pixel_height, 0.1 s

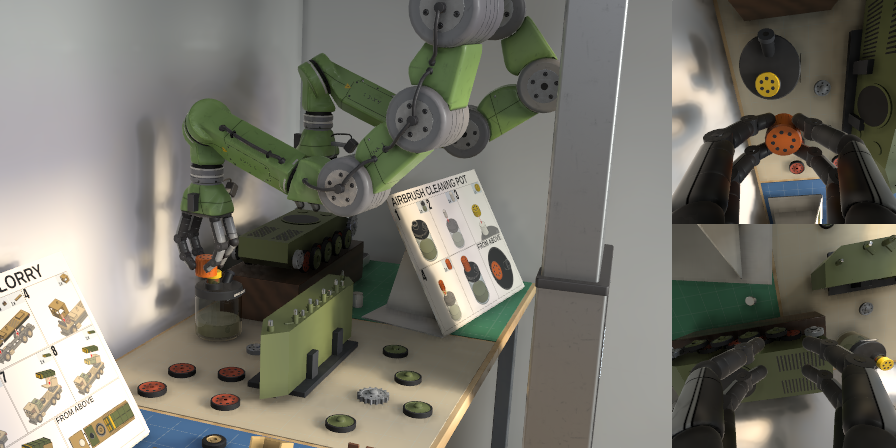R -27 398 1833, 0 100 0, -49 0 -87, 42, tips 18 -29 147, 18 29 147, -18 29 147, -18 -29 147. L -220 472 1614, 0 100 0, 88 1 -48, 17, tips 19 16 146, 18 -17 145, -18 -17 146, -18 16 145. Base. Camera 639, 1 24 97, 100 -4 0

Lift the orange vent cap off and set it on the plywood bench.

R315200241500500500501i500500500m500500500r500500500 L201281141500516499485t499492496i501512495m501513495r501487495 B500500500
